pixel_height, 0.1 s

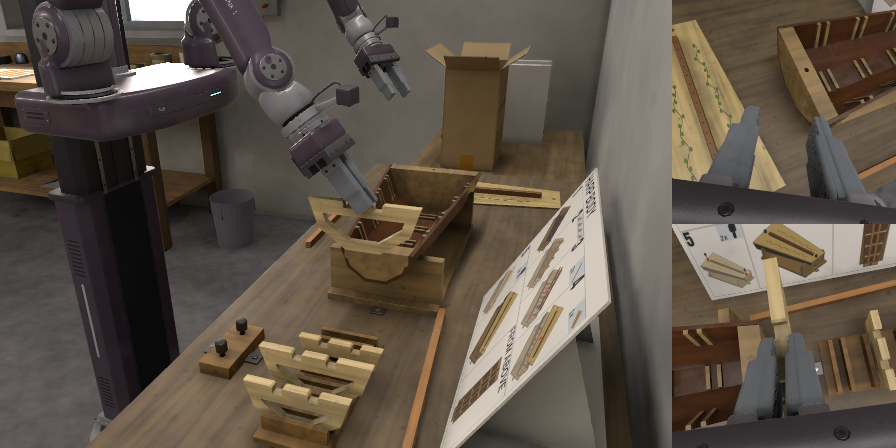R 33 298 772, 58 78 -23, -36 0 -93, 10. L 138 248 1353, 46 69 -56, -78 0 -63, 40. Base. Camera 516, -1 40 92, 100 2 0

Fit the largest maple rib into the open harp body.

R374188217500500500490 L396091268 B500500500
